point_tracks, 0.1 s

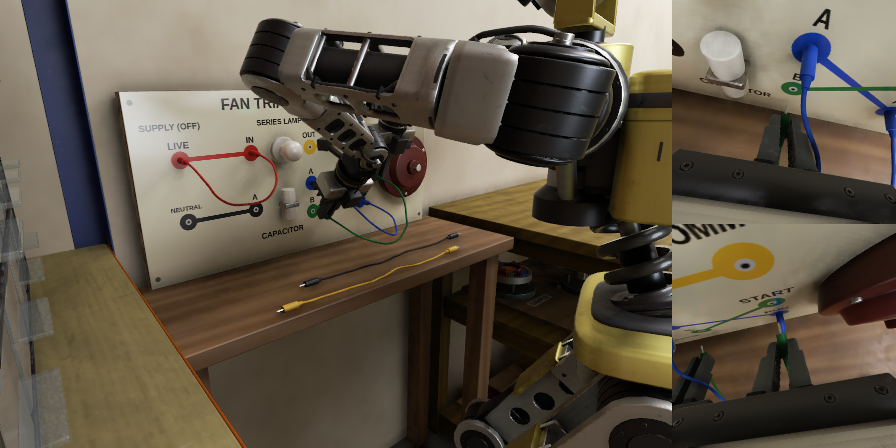R 96 -117 988, -21 78 58, 81 -19 56, 11. L -23 -27 924, -39 54 74, 81 -19 56, 11. Base. Camera 329, -3 -96 -28
0: (390.7, 126.3, 0.918)
1: (370.9, 174.2, 0.979)
2: (380.8, 172.5, 0.997)
10: (347.1, 176.7, 0.835)
11: (330.2, 209.7, 0.932)
12: (318.8, 212.1, 0.915)
base: (0.000, 0.000, 0.000)

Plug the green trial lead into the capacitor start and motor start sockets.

0: (386.5, 126.3, 0.924)
1: (368.7, 173.5, 0.989)
2: (375.1, 172.4, 1.000)
10: (344.9, 175.8, 0.845)
11: (326.6, 208.8, 0.940)
12: (319.1, 210.4, 0.929)
